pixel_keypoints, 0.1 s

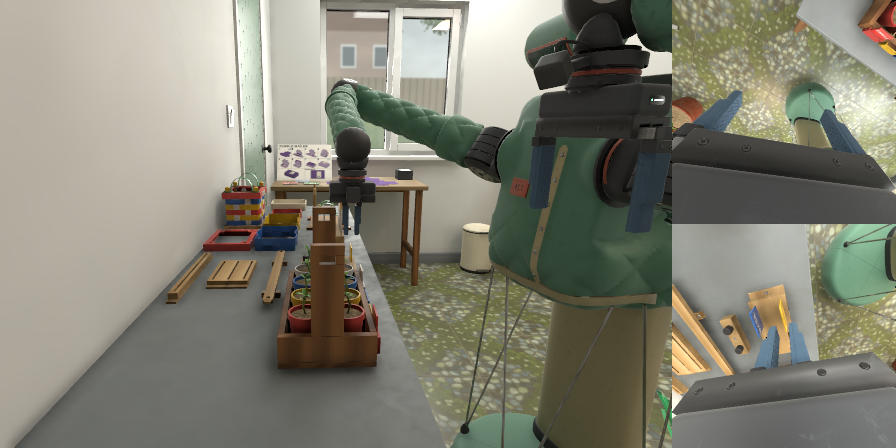R 39 15 1006, -1 97 23, 100 0 4, 15. L 264 -18 427, 0 97 23, -30 -22 93, 110. Base. Camera 351, 1 -97 -23

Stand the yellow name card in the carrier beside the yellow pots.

R515445505506515505520515505 L762300498698460498805495498 B500500500
